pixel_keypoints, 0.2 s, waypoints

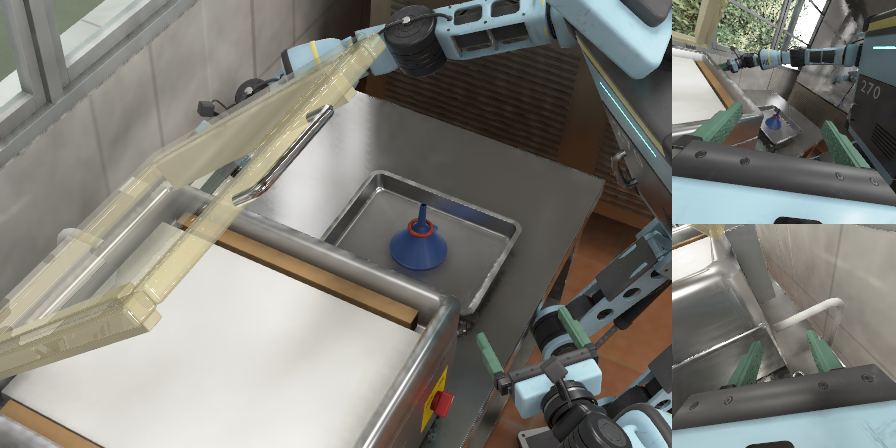R -274 -62 1838, -64 76 -8, -69 -53 49, 61. L 260 147 1399, -28 -64 72, 95 -29 11, 110. Camera 2039, 2 -70 -72

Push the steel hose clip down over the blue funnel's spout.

R392374500363466500335432500 L724755500
